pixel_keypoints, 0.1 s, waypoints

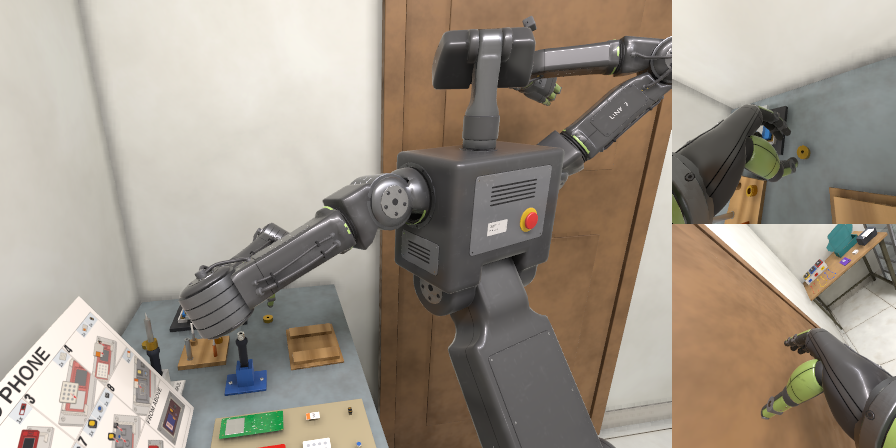R 516 -376 1063, 10 -18 98, 98 21 -6, 96, tips 15 -12 123, 21 106 124, 4 106 125, -13 107 122, -28 104 102. L -185 194 1036, 2 95 32, 60 24 -76, 36, tips 15 -21 124, 24 -73 125, 6 -73 125, -10 -40 66, -21 -39 59. Base. Camera 578, -2 -95 -32

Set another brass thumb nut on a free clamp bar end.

R709277500 L426552500434620503425610496t500500500i500500500m500500500r500500500l499499500 B500500500
